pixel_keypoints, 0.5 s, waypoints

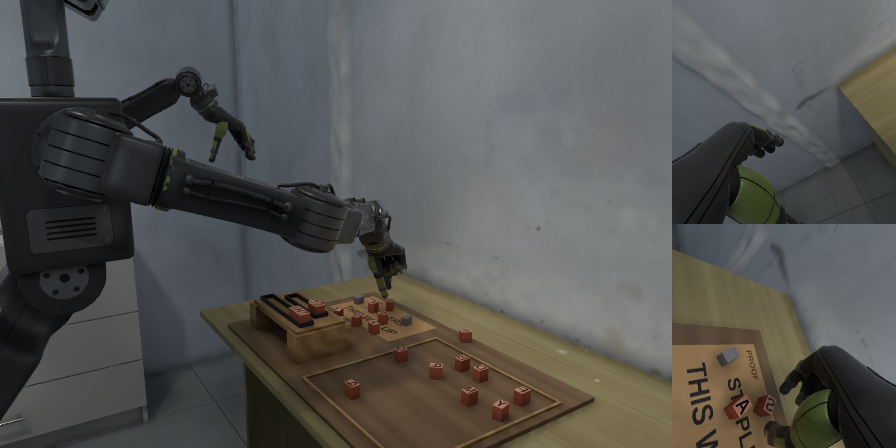R 117 149 1219, 20 96 21, 27 -26 93, 20, tips 15 23 124, 15 71 126, 7 44 74, -10 41 66, -22 39 60. L -281 -182 1424, 1 98 20, -81 12 -58, 96, tips 15 12 123, 21 -106 124, 4 -106 125, -13 -107 122, -28 -104 102. Base. Camera 462, -1 -98 -20

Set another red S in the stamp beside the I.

R543525508551602508553592508t500500500i500500500m500500500r500500500l500500499 L394331500 B500500500
